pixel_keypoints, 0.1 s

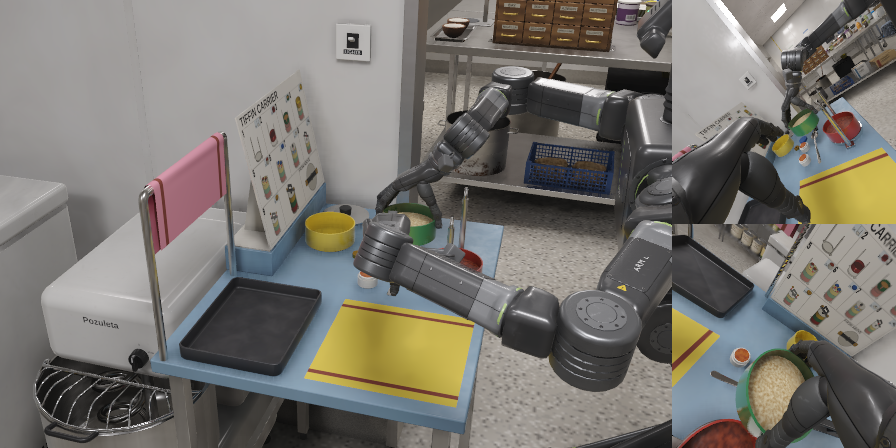R 156 -9 1546, -1 91 42, -94 -15 30, 96, tips 16 -17 120, 22 113 119, 4 112 123, -12 107 121, -28 106 102. L 104 60 1242, 6 55 84, -10 84 -54, 96, tips 15 12 123, 21 -106 124, 4 -106 125, -13 -107 122, -28 -104 102. Base. Camera 1642, 0 -89 -45

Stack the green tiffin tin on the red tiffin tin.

R581420488605505488552493488t497509502i499489504m500490502r502492502l500500499 L560493500 B500500500
